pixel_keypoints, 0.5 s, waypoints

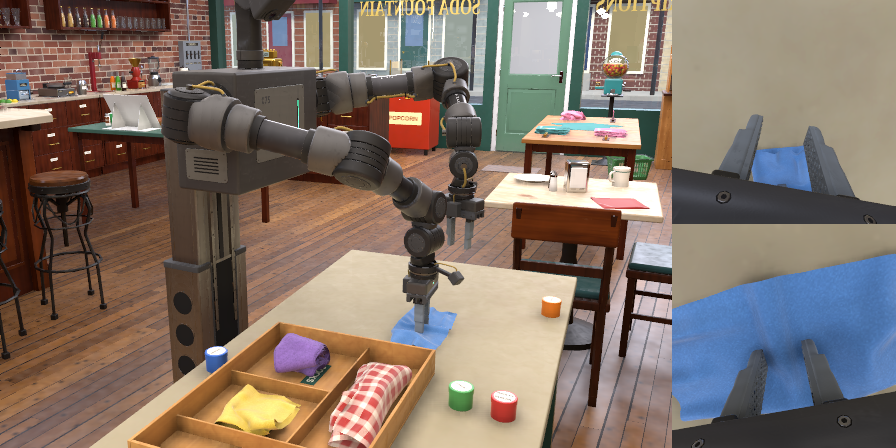R 202 236 1570, 1 96 26, -39 25 -89, 33. L 320 48 1729, 0 96 26, 73 18 -65, 40. Base. Camera 657, 0 -96 -26

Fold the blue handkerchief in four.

R586577500587643498581654502 L624459500 B500500500
